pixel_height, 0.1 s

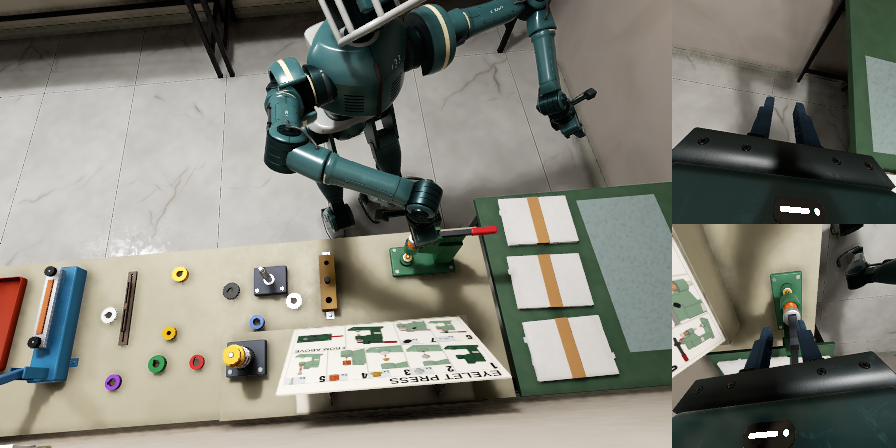R 156 895 349, 7 100 2, -20 -1 98, 34. L 746 1075 781, 73 68 3, 4 0 -100, 28. Base. Camera 1159, -4 92 39, 100 5 0

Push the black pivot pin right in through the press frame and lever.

R395243241502492496500 B500500500
